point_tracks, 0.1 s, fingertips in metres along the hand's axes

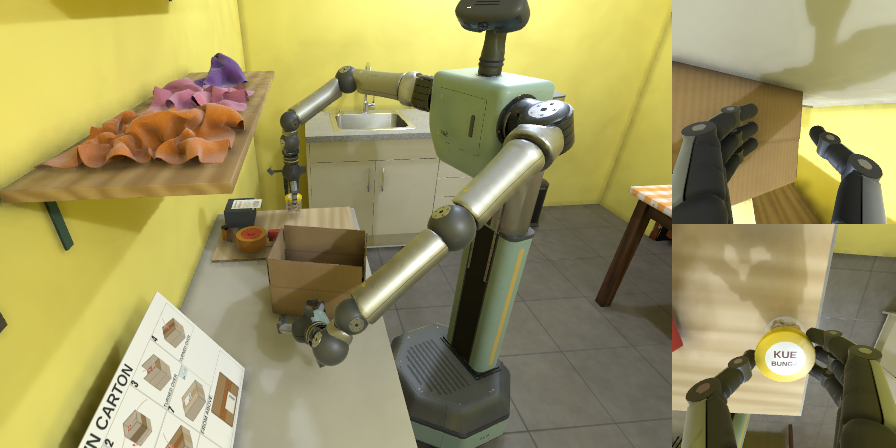R -177 -114 1569, 0 87 50, -22 -48 85, 61, tips 0 -39 145, 23 33 146, 0 40 147, -23 33 146. L -100 243 1001, -38 -5 92, -91 22 -36, 59, tips 0 39 145, 23 -38 147, 0 -38 147, -23 -38 147. Base. Camera 786, -1 -87 -50
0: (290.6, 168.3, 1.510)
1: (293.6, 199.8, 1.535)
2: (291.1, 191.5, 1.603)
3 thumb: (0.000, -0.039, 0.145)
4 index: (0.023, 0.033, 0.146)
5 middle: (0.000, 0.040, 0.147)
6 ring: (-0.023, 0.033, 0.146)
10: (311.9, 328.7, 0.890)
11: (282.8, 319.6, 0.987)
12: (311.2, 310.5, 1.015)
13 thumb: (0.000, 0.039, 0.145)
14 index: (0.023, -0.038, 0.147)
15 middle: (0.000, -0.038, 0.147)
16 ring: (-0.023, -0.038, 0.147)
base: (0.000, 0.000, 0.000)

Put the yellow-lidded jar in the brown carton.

0: (292.1, 156.0, 1.483)
1: (295.6, 187.4, 1.515)
2: (292.2, 181.1, 1.570)
3 thumb: (0.000, -0.023, 0.142)
4 index: (0.023, 0.027, 0.145)
5 middle: (0.000, 0.026, 0.145)
6 ring: (-0.023, 0.026, 0.145)
10: (312.1, 328.7, 0.890)
11: (282.9, 319.5, 0.986)
12: (311.4, 310.4, 1.015)
13 thumb: (0.000, 0.040, 0.145)
